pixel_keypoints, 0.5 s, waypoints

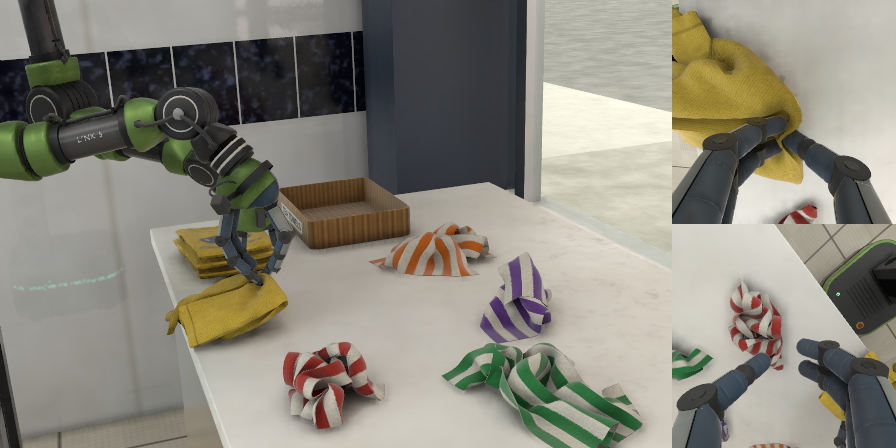R -109 55 1236, 13 94 33, -94 2 34, 25, tips 0 -21 146, 12 20 147, -12 21 147. L -138 92 1560, 4 95 31, 95 -13 29, 0, tips 0 6 145, 12 -6 147, -12 -6 147. Base. Camera 644, -5 -95 -30

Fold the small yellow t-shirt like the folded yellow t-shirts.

R410437501437555501411555500t500500500i500500500m500500500 L462511523466601521457604521t500477486i500520490m500520490 B500500500
